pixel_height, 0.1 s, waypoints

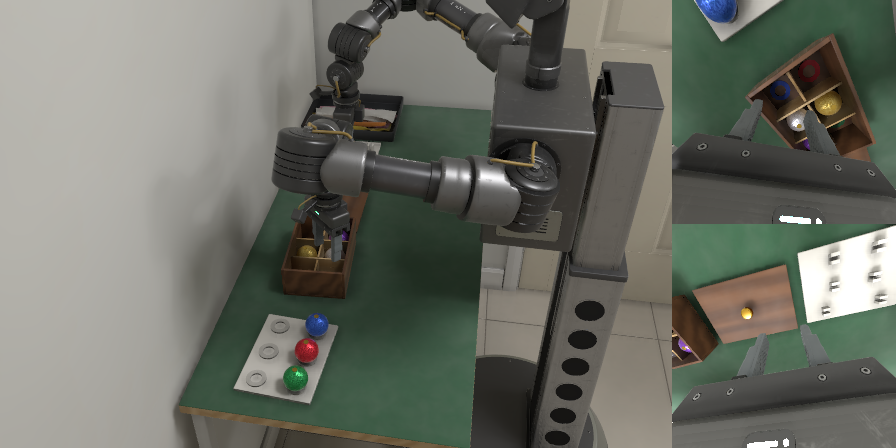R -5 966 1602, 0 100 0, 20 0 98, 45. L -55 1006 1224, -3 100 -2, -57 0 83, 58. Base. Camera 1120, -2 61 79, 100 4 0

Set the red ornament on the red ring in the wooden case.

R346143153 L321267114503501496503
